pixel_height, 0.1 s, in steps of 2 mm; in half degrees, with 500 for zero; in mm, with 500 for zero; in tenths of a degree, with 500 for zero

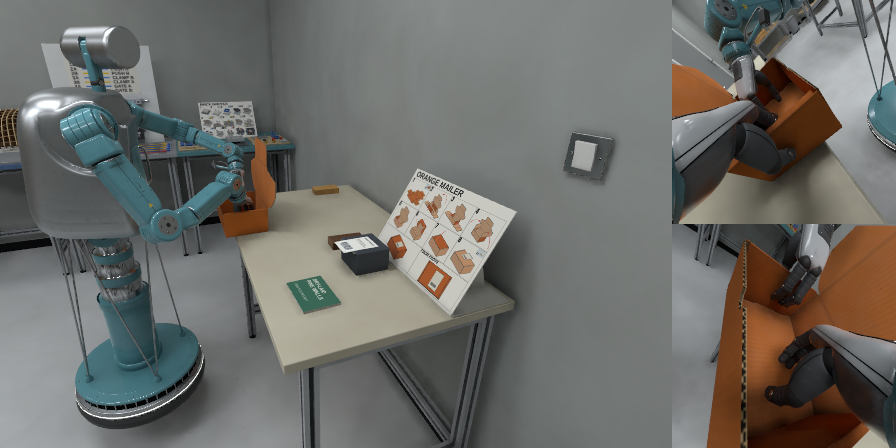R -345 569 1321, 1 100 0, 25 0 97, 42, tips 15 19 124, 20 76 125, 4 77 125. L -403 543 1464, 1 100 -3, -39 3 92, 4, tips 17 -41 121, 22 -59 124, 4 -60 123. Base. Camera 1366, 0 40 92, 100 -1 0

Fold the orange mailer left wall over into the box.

R243225394499500501501t500499500i500500500m500500501 L237204410498500499496t503476488i498515493m500506497 B500500500
